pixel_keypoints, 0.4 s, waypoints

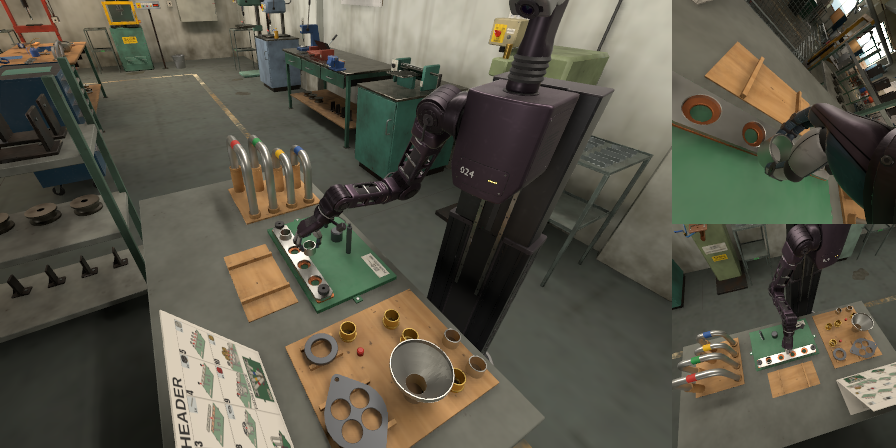R -87 72 1014, -1 72 69, -98 13 -15, 35, tips 13 14 105, 20 61 105, 5 62 105, -9 36 47, -18 35 43. Base. Camera 741, 1 -80 -60

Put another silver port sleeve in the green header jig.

R453486539464525532451525541t501513498i499495499m500494498r500500500l500500500 B500500500
